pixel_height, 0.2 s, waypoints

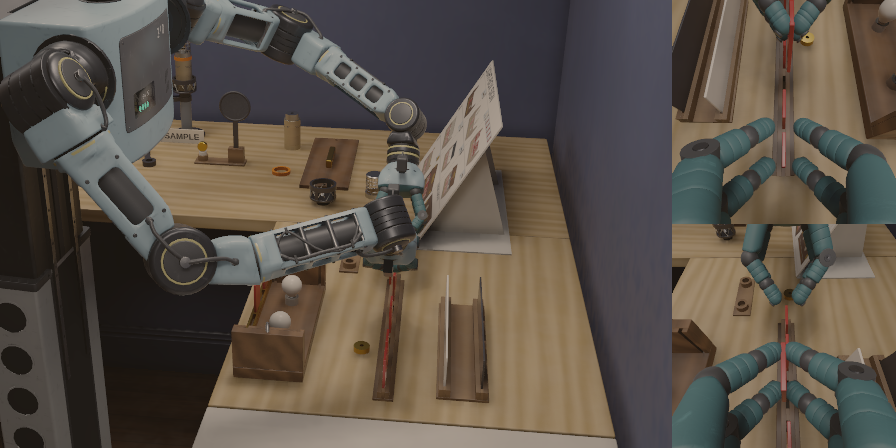R 103 770 1449, 9 65 76, 99 0 -11, 0, tips 19 -8 131, 19 7 131, -19 7 131, -19 -8 131. L 121 791 1562, -7 77 -64, -99 0 11, 14, tips 18 15 131, 19 -15 131, -19 -15 131, -19 15 131. Base. Camera 895, 1 44 90, 100 -1 0

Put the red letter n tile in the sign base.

R365234157501500501500t500507497i500488494m500486494r500513494 L397236104500500500501t500501500i500500499m500499500r500500500 B500500500
